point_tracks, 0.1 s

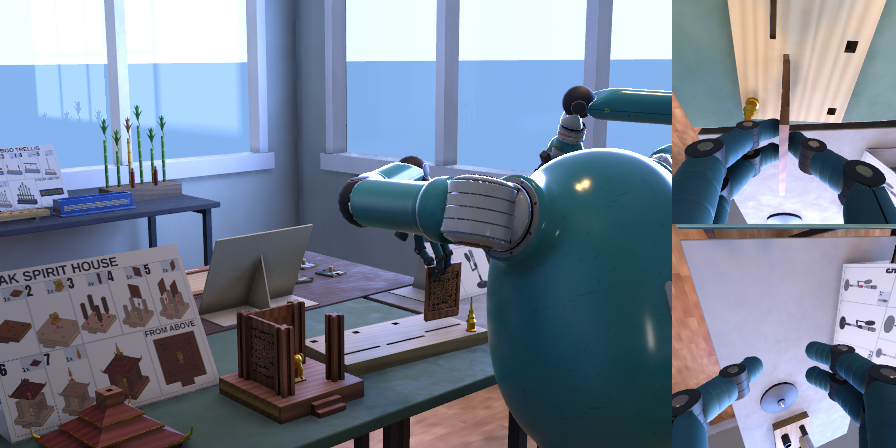R 509 -67 2032, -8 84 53, -62 -46 64, 35, tips 0 -26 146, 12 26 146, -12 25 146. L 225 98 1975, 26 90 36, -57 -15 81, 1, tips 0 9 145, 12 -9 146, -12 -9 147. Camera 638, -1 -98 -18
0: (566.3, 147.8, 1.968)
1: (564.1, 199.1, 2.014)
2: (545.7, 188.8, 2.049)
3: (0.000, -0.026, 0.146)
4: (0.012, 0.026, 0.146)
5: (-0.012, 0.025, 0.146)
10: (422.8, 218.6, 1.932)
11: (431.9, 265.6, 1.983)
12: (438.1, 267.5, 1.966)
13: (0.000, 0.009, 0.145)
14: (0.012, -0.009, 0.146)
15: (-0.012, -0.009, 0.147)

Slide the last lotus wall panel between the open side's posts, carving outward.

0: (566.3, 147.8, 1.968)
1: (564.1, 199.1, 2.014)
2: (545.7, 188.7, 2.049)
3: (0.000, -0.027, 0.146)
4: (0.012, 0.027, 0.146)
10: (420.8, 211.9, 1.916)
11: (428.3, 259.4, 1.969)
12: (434.5, 261.2, 1.953)
13: (0.000, -0.007, 0.137)
14: (0.012, 0.002, 0.141)
15: (-0.012, 0.005, 0.141)
